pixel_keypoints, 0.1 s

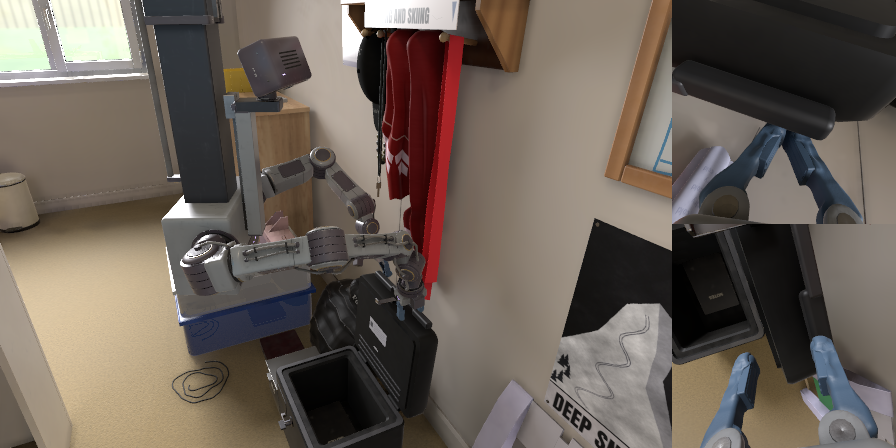R 204 236 1172, 11 75 65, 91 -34 23, 44. L 170 160 1418, 39 85 34, -32 -22 92, 0. Base. Camera 1349, -1 -90 -43

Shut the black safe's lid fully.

R573587504 L528524489539570489541573489 B500500500
